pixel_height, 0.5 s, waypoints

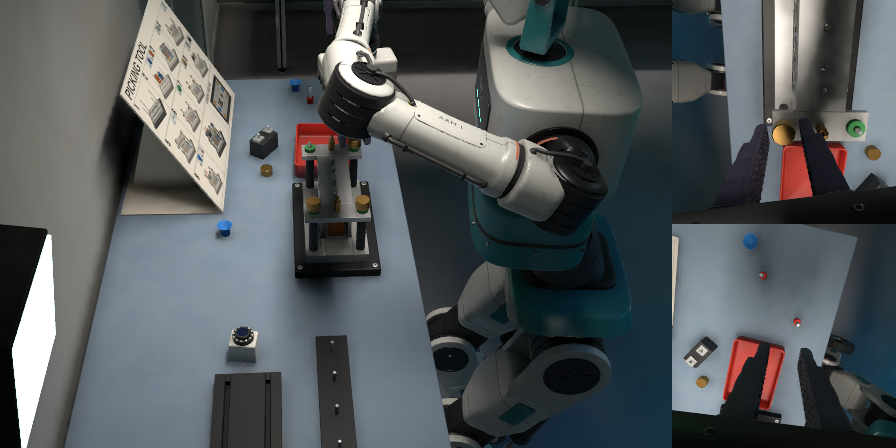R 20 752 1481, 0 100 0, 99 0 12, 32. L 46 834 1208, 0 100 0, -98 0 -22, 34. Base. Camera 981, 1 65 76, 100 -2 0

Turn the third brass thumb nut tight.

R339025229 L354136147501365500500 B500500500
